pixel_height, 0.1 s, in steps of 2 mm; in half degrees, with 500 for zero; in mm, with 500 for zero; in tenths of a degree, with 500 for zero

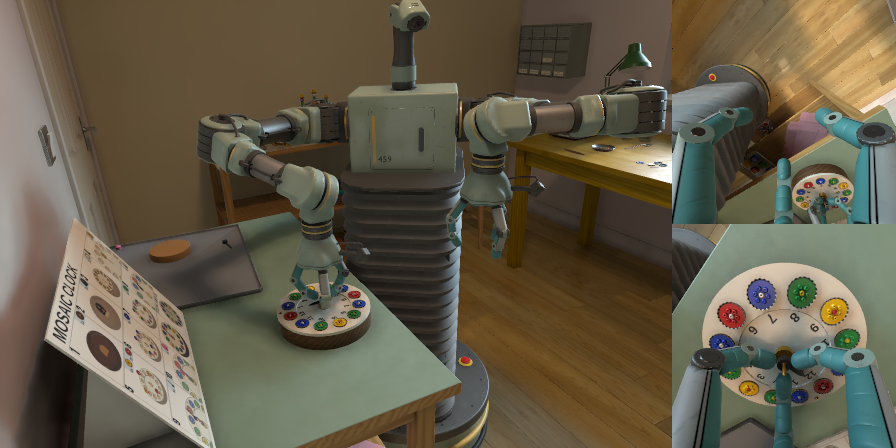R -60 519 830, 0 100 0, -77 0 -64, 19, tips 0 -18 131, 16 9 130, -15 8 130. L 268 421 861, 0 100 0, 24 0 -97, 80, tips 0 48 147, 42 -24 147, -41 -24 146. Base. Camera 1368, -2 39 92, 100 6 0

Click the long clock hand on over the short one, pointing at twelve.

R322300425500500500506t500498502i502501501m497502502 L482241474500500500501t500500500i500500500m500501500 B500500500
